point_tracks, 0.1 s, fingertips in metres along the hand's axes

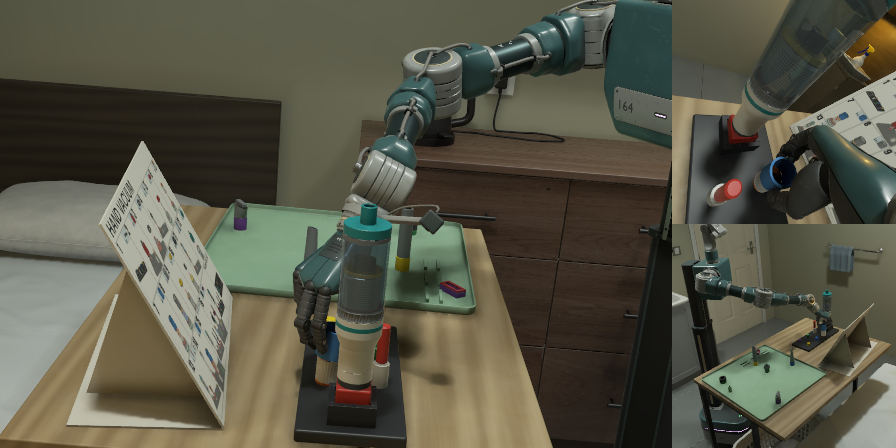R -7 151 1265, -7 95 31, -67 18 -72, 34, tips 15 21 125, 24 71 126, 7 70 125, -10 41 65, -21 39 58. Base. Camera 615, 7 -95 -31
0: (335.8, 251.7, 1.228)
1: (343.0, 330.3, 1.284)
2: (315.7, 341.2, 1.245)
3 thumb: (0.015, 0.021, 0.125)
4 index: (0.024, 0.071, 0.126)
5 middle: (0.007, 0.070, 0.125)
6 ring: (-0.010, 0.041, 0.065)
7 little: (-0.021, 0.039, 0.058)
base: (0.000, 0.000, 0.000)

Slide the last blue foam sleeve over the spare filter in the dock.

0: (335.7, 252.1, 1.230)
1: (342.4, 330.8, 1.285)
2: (316.1, 341.3, 1.247)
3 thumb: (0.015, 0.022, 0.124)
4 index: (0.024, 0.071, 0.125)
5 middle: (0.007, 0.071, 0.125)
